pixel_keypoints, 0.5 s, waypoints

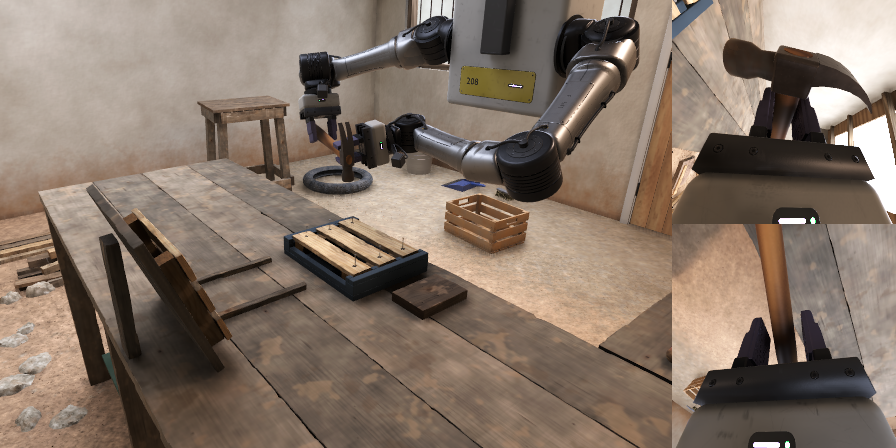R -33 -222 1240, 12 99 7, -94 13 -30, 41. L 13 -161 1102, -93 29 -21, -18 -88 -44, 24. Base. Camera 493, -1 -92 -40

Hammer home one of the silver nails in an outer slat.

R481298500489368495482369505 L553372500504385504505398495 B500500500
